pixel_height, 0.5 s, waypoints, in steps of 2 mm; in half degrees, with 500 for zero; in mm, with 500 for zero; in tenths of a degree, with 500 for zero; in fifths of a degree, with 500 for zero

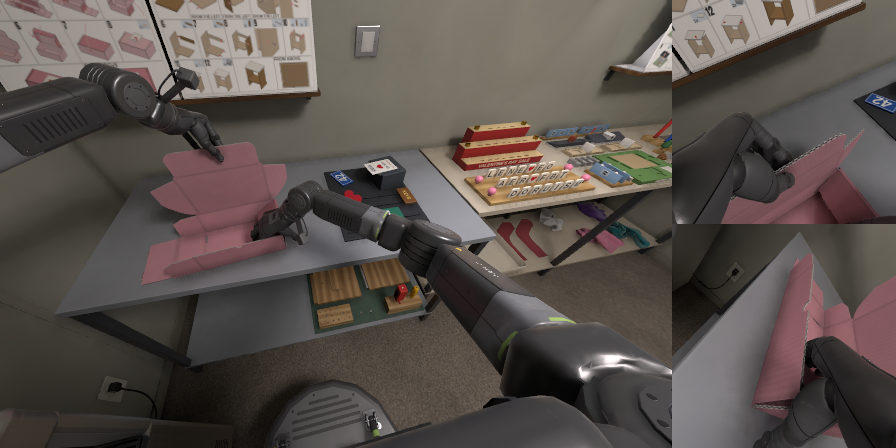R -179 554 445, -4 97 24, -99 0 -16, 96, tips 16 -12 123, 21 108 123, 4 107 125, -12 107 121, -26 98 105. L -293 300 527, 34 94 8, 20 1 -98, 0, tips 10 -36 125, 21 -48 125, 4 -48 122, -12 -47 122, -27 -49 109. Base. Head -12 44. Camera 1380, 1 73 68, 100 -1 0

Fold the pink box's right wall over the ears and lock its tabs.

R282231412500486500499t499500501i500498501m500499500r500499500l501499501 L220154539500501500500t499463481i497528484m500500500r500501500l500499500 B500500500
